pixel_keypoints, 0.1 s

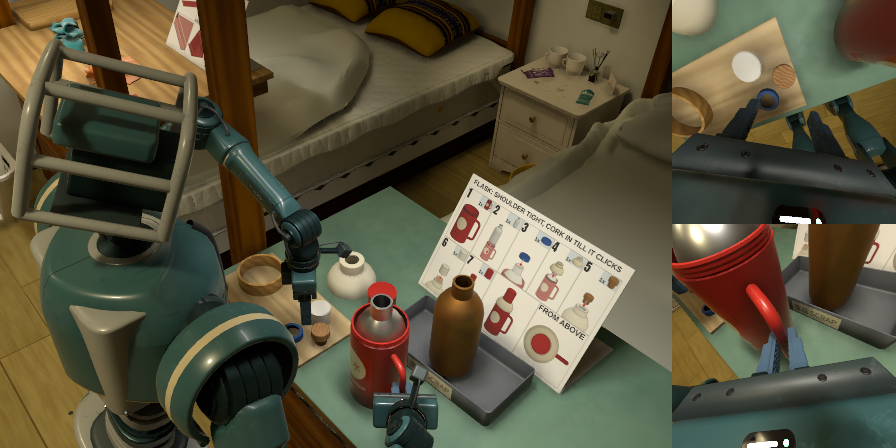R 124 313 1279, 4 -15 99, 100 2 -4, 12. L -63 172 1419, 1 78 62, 6 62 -78, 69. Base. Camera 1156, 0 -78 -63

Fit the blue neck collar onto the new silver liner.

R568785500559744500570745500 L456568527462651527456608525 B500500500
